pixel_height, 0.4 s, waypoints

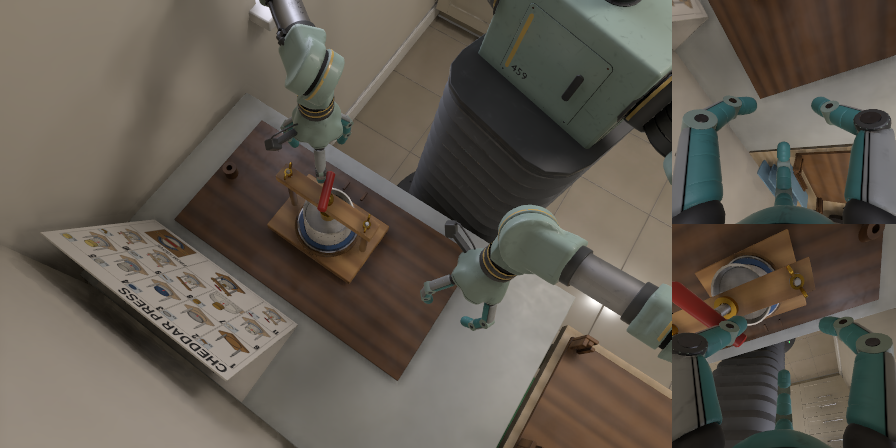R -33 806 445, 0 100 -1, -8 1 100, 89, tips 0 -54 146, 45 26 146, -45 26 147. L 207 831 163, -24 96 -16, 45 26 85, 70, tips 0 43 146, 37 -21 145, -37 -22 145. Base. Camera 1031, 0 94 35, 100 0 0

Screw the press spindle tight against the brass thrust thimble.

R332172224500491499498t500503501i500500500m500500500 L451299200500500500499t500499500i500499499m500500500 B500500500
